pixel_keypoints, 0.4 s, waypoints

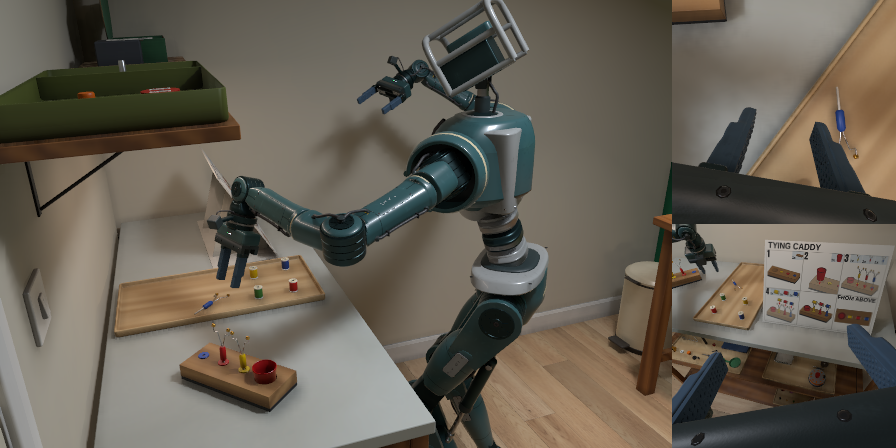R 119 -384 1827, -74 60 -31, -61 -41 68, 110. L -248 126 1309, -23 97 11, -67 -25 70, 51. Base. Camera 1536, -4 -93 -36

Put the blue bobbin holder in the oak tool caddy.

R562292500 L385504565363573539386580554 B500500500
